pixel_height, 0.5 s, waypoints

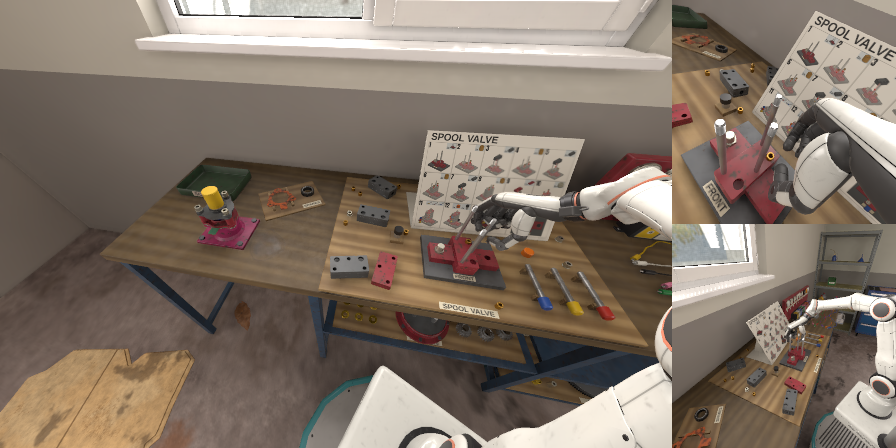R 428 502 422, -27 96 -6, -26 -1 97, 13, tips 24 42 155, 25 91 157, 9 62 105, -14 57 94, -30 55 84. Base. Camera 607, 0 73 69, 100 0 0

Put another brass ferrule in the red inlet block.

R489254091501569500499t500500500i500500500m500500500r500500500l500500500 B500500500
